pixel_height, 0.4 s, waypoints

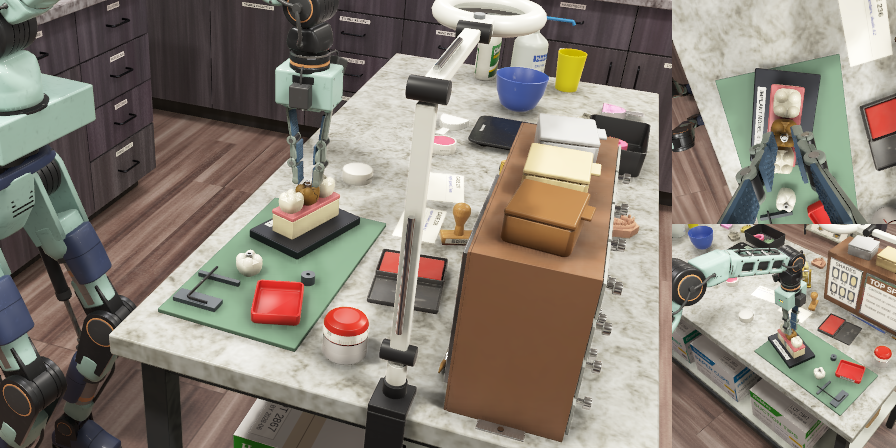R -16 579 1227, 2 100 0, 95 -2 -31, 22. Base. Camera 701, 3 48 88, 100 -5 0

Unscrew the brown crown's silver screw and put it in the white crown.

R307171121502602499500 B500500500
